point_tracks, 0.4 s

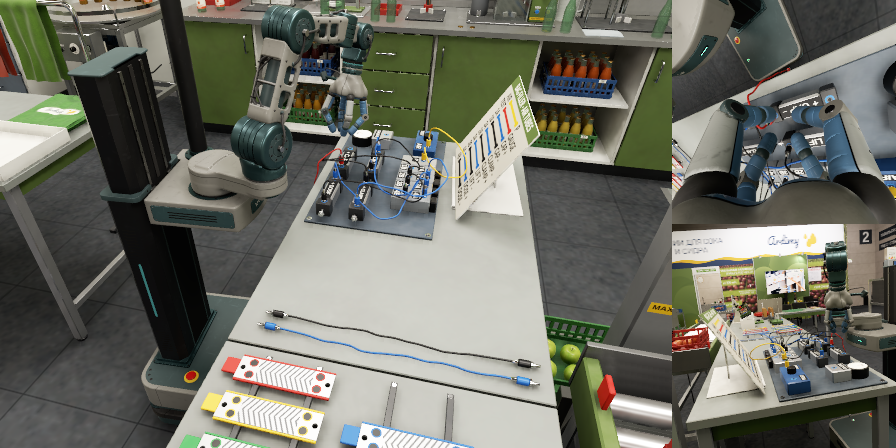R 20 -285 1400, -15 91 38, 98 9 18, 36, tips 0 -28 157, 27 0 158, 0 27 158, -27 0 158. Base. Camera 1584, -1 -81 -59
0: (348.2, 86.3, 1.354)
1: (332.5, 126.3, 1.395)
2: (350.8, 128.6, 1.405)
3: (0.000, -0.028, 0.157)
4: (0.027, 0.000, 0.158)
5: (0.000, 0.027, 0.158)
6: (-0.027, 0.000, 0.158)
base: (0.000, 0.000, 0.000)

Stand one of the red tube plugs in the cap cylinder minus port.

0: (348.0, 85.2, 1.348)
1: (331.9, 124.7, 1.395)
2: (350.4, 127.4, 1.402)
3: (0.000, -0.028, 0.158)
4: (0.028, 0.000, 0.158)
5: (0.000, 0.028, 0.157)
